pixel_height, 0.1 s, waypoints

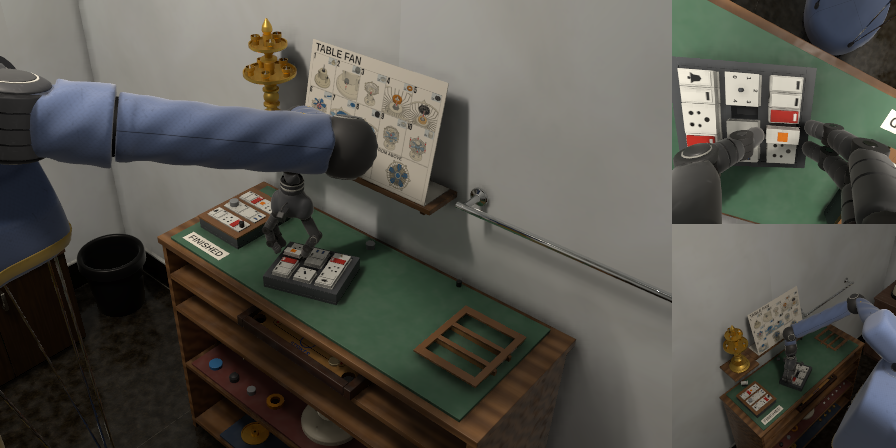R -126 1153 1590, -4 100 1, -93 -4 37, 51, tips 0 -37 176, 15 36 178, -15 36 178. Base. Camera 1238, -1 56 83, 100 1 0

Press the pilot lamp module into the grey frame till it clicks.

R282237106505501511501t500499500i500499500m500500500 B500500500
